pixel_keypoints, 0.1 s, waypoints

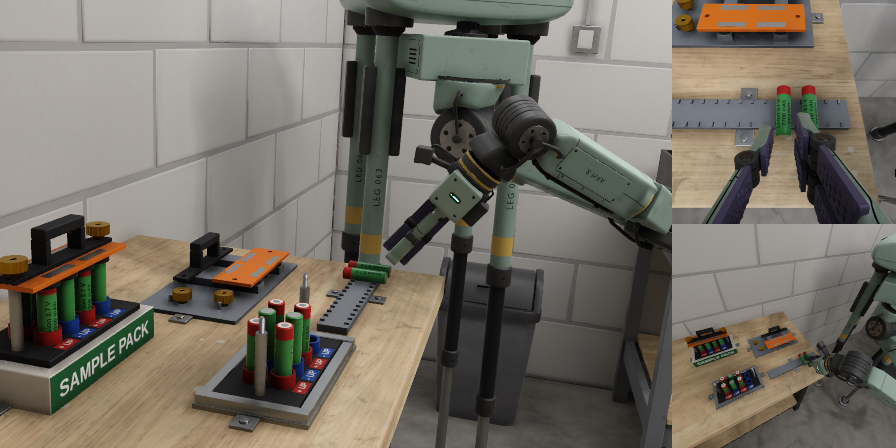R 93 37 1068, -65 68 34, 25 -23 94, 20. Base. Camera 1165, 6 -97 -25

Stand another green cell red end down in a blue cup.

R610466507551556507556545507 B500499500
